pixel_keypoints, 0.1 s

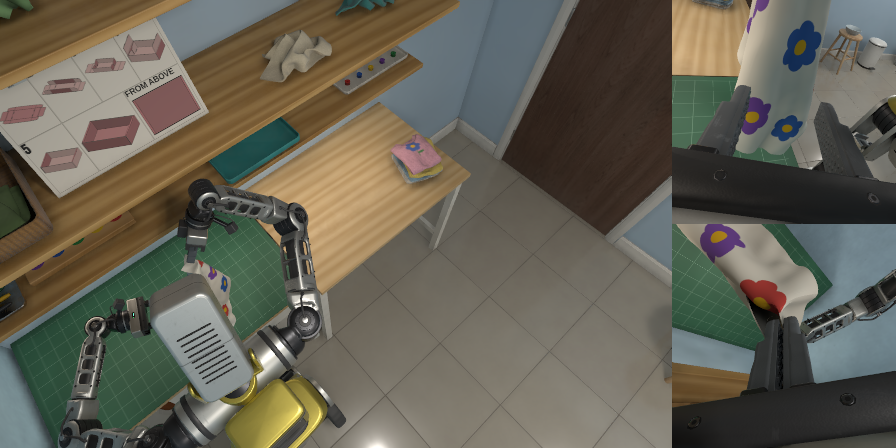R -388 89 1139, -33 77 55, 22 63 -75, 2. L -513 264 1328, 92 -21 34, 36 80 -47, 54. Base. Camera 2303, -3 -50 -86

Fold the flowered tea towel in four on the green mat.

R364498498357544498355550503 L294645496338643498333611498 B500500500
